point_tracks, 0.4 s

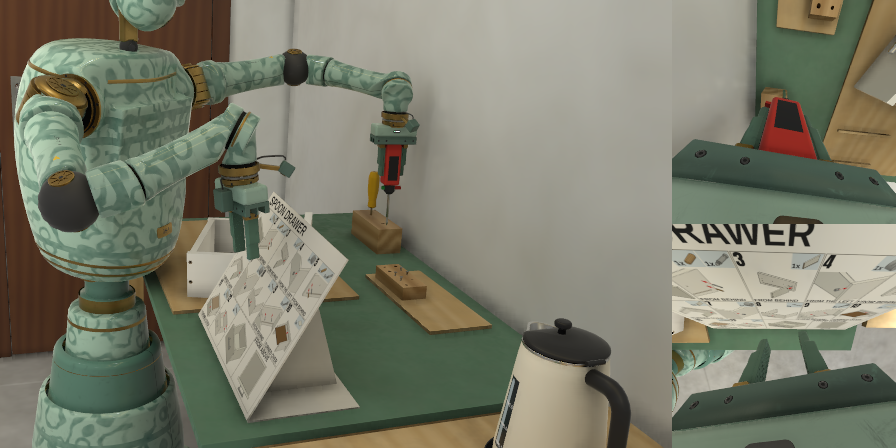R -158 43 1317, 4 95 30, 56 22 -79, 41. L 142 -138 1947, -5 95 29, -97 2 -25, 42. Base. Camera 644, 7 -96 -28
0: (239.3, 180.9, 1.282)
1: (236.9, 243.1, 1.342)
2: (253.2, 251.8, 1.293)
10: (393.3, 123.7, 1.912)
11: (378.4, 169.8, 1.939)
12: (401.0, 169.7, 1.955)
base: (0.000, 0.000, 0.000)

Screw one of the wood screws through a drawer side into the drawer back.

0: (239.2, 180.8, 1.281)
1: (236.9, 243.0, 1.342)
2: (253.1, 251.6, 1.293)
10: (399.3, 133.2, 1.811)
11: (385.1, 181.3, 1.844)
12: (405.8, 181.9, 1.849)
